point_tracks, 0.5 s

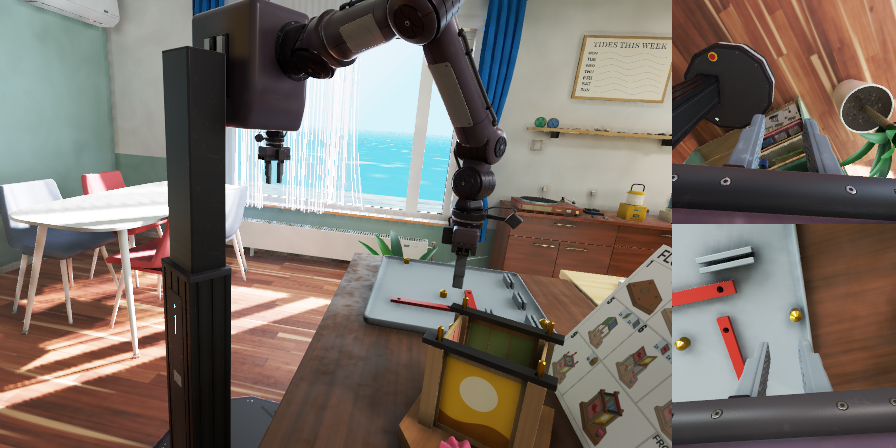R 262 119 815, -7 97 24, -32 21 -92, 27. L -225 -159 1381, -7 97 25, 70 -13 70, 36. Base. Camera 422, 7 -97 -25
0: (465.8, 224.2, 0.785)
1: (457.6, 274.7, 0.836)
2: (457.0, 282.3, 0.793)
10: (273.9, 145.6, 1.351)
11: (279.2, 178.8, 1.400)
12: (266.6, 179.7, 1.361)
base: (0.000, 0.000, 0.000)

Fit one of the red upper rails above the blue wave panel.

0: (433.1, 230.7, 0.889)
1: (426.6, 275.0, 0.941)
2: (426.5, 282.1, 0.897)
10: (273.9, 145.7, 1.351)
11: (279.3, 178.9, 1.401)
12: (266.6, 179.7, 1.361)
